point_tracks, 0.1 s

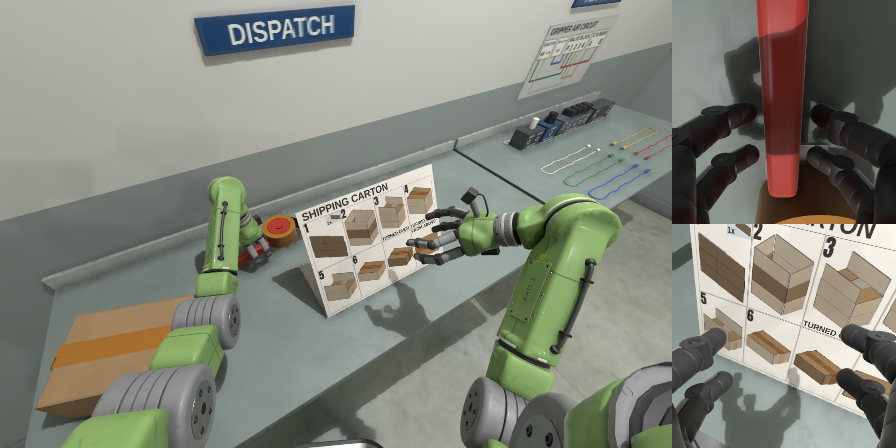R 199 26 592, -63 10 77, 59 -58 56, 81, tips 19 -48 147, 18 49 147, -18 48 146, -18 -49 146. L -247 86 844, 8 64 76, -63 -56 54, 37, tips 18 26 146, 18 -27 146, -18 -27 147, -18 26 147. Base. Camera 691, 0 -70 -72
0: (481.5, 230.5, 0.500)
1: (414.9, 248.9, 0.564)
2: (433.3, 221.5, 0.620)
3: (0.019, -0.048, 0.147)
4: (0.018, 0.049, 0.147)
5: (-0.018, 0.048, 0.146)
6: (-0.018, -0.049, 0.146)
10: (243.8, 226.2, 0.752)
11: (252.7, 244.7, 0.859)
12: (261.2, 255.8, 0.829)
13: (0.018, 0.026, 0.146)
14: (0.018, -0.027, 0.146)
15: (-0.018, -0.027, 0.147)
16: (-0.018, 0.026, 0.147)
base: (0.000, 0.000, 0.000)

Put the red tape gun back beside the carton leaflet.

0: (481.6, 230.5, 0.499)
1: (414.9, 248.9, 0.563)
2: (433.3, 221.6, 0.620)
3: (0.019, -0.049, 0.147)
4: (0.018, 0.048, 0.147)
10: (243.7, 226.2, 0.752)
11: (251.7, 243.5, 0.863)
12: (262.1, 257.0, 0.825)
13: (0.018, 0.033, 0.146)
14: (0.018, -0.033, 0.146)
15: (-0.018, -0.033, 0.147)
16: (-0.018, 0.032, 0.147)
